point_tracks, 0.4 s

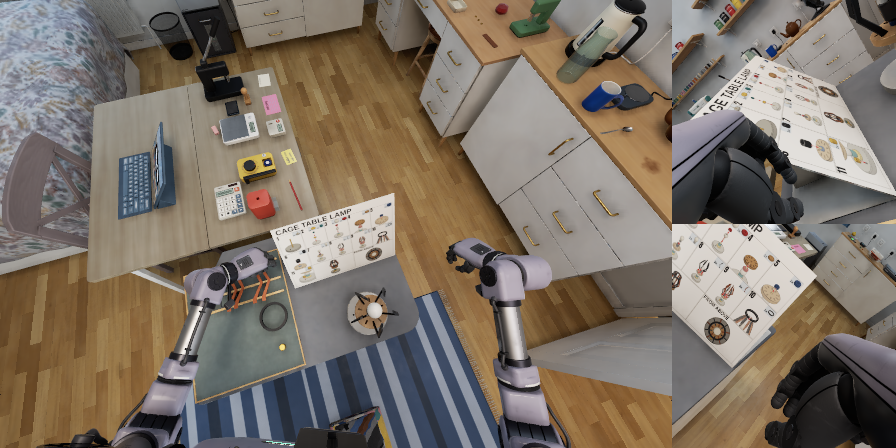R 363 120 765, 7 46 89, -45 -78 44, 12, tips 15 33 124, 22 60 125, 5 61 126, -11 40 66, -27 38 59. L -227 143 850, 18 18 97, -81 58 4, 5, tips 15 -32 125, 22 -61 125, 5 -43 74, -11 -40 66, -27 -38 59. Base. Head 5 69. Camera 1006, 0 -36 -93
0: (470.9, 248.0, 0.658)
1: (458.3, 267.3, 0.758)
2: (451.3, 258.2, 0.772)
3: (0.015, 0.033, 0.124)
4: (0.022, 0.060, 0.125)
5: (0.005, 0.061, 0.126)
6: (-0.011, 0.040, 0.066)
7: (-0.027, 0.038, 0.059)
10: (249.6, 264.6, 0.734)
11: (264.7, 267.5, 0.851)
12: (270.6, 263.3, 0.850)
13: (0.015, -0.032, 0.125)
14: (0.022, -0.061, 0.125)
15: (0.005, -0.043, 0.074)
16: (-0.011, -0.040, 0.066)
17: (-0.027, -0.038, 0.059)
base: (0.000, 0.000, 0.000)
head: (0.089, 1.199)

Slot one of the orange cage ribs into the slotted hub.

0: (471.0, 248.0, 0.658)
1: (458.4, 267.2, 0.758)
2: (451.3, 258.2, 0.772)
5: (0.005, 0.060, 0.126)
10: (249.3, 265.1, 0.813)
11: (259.2, 273.0, 0.924)
12: (263.9, 267.7, 0.929)
14: (0.022, -0.061, 0.126)
